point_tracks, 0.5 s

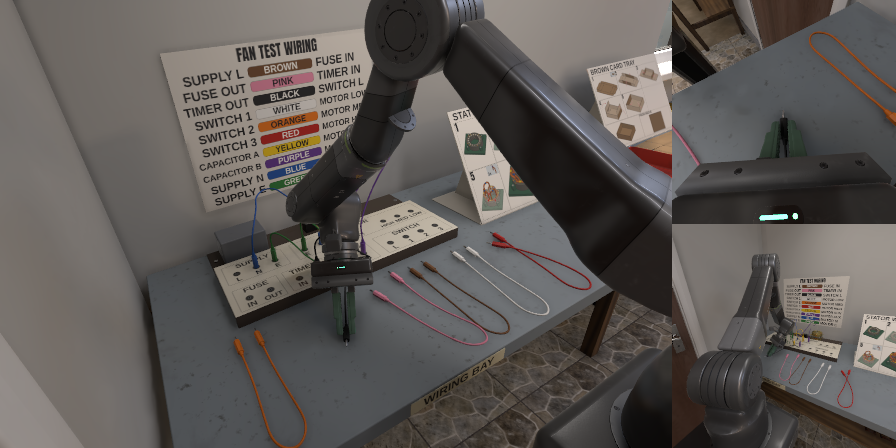R 18 187 677, 7 98 -20, -100 8 4, 11. Base. Camera 1335, -9 -87 -49
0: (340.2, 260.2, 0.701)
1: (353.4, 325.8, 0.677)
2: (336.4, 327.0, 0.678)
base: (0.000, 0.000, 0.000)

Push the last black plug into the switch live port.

0: (339.7, 240.6, 0.685)
1: (349.2, 307.5, 0.661)
2: (337.9, 308.1, 0.662)
